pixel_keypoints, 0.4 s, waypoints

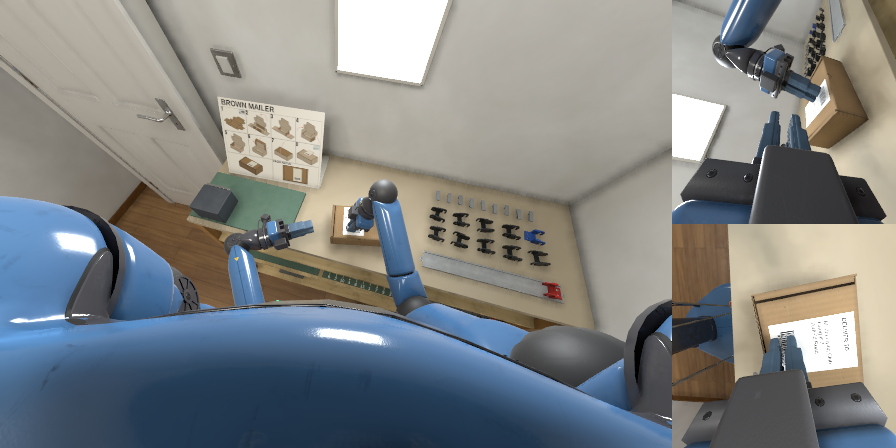R 57 11 793, -31 41 85, 7 -89 46, 9. L -86 9 715, 96 -25 16, 0 54 84, 14. Base. Head 9 63. Camera 1651, 0 -45 -89

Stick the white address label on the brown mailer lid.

R535474466519511461520484483 L435517500474512522471494475 B500500500
